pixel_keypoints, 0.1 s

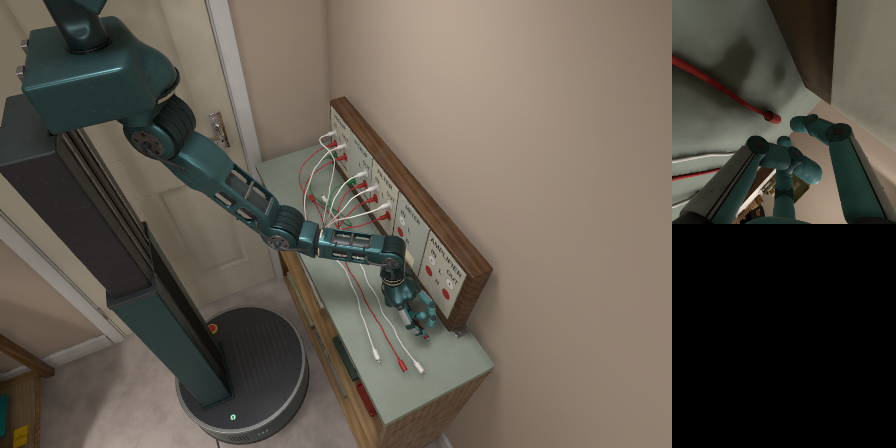R 228 268 1044, 55 82 14, 43 -14 -89, 27, tips 0 30 107, 15 9 152, -16 9 153. Base. Camera 1864, -2 -64 -77

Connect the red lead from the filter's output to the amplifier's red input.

R562596501579650504592652498t500500500i500500500m500500500 B500500500
